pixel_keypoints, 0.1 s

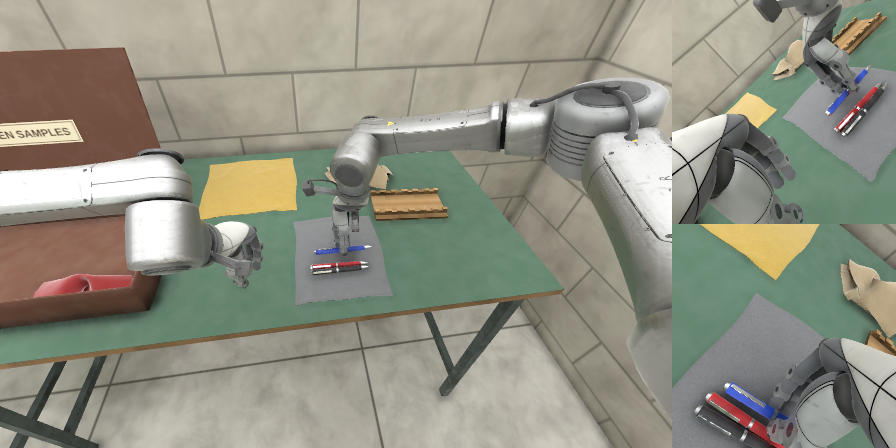R 17 52 684, 4 95 32, -8 -31 95, 8, tips 16 37 134, 26 61 136, 6 62 135, -11 47 60. L -167 92 565, 0 71 70, -16 69 -71, 25, tips 15 -30 135, 25 -71 135, 7 -71 135, -11 -72 131. Base. Camera 1373, 0 -73 -69

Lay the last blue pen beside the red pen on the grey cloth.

R501464499503541505502536494t498512496i499493498m500495498r500500500 L399508499410585503417561496t500500500i500500500m500500500 B500500500
